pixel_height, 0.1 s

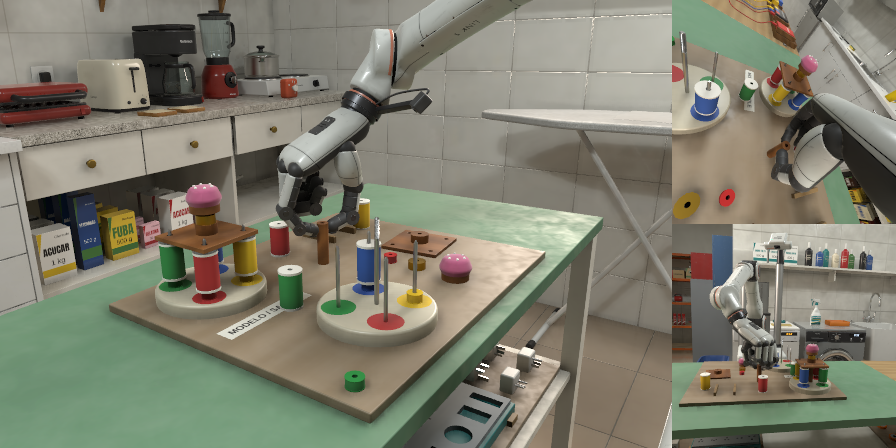R -30 281 840, 0 100 0, -92 0 -40, 3, tips 24 47 155, 26 81 157, 9 61 105, -14 57 94, -30 55 84. Camera 339, -1 30 95, 100 2 0

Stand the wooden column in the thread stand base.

R319233060500500500497t501504497i500496496m500499496r500501497l500500497
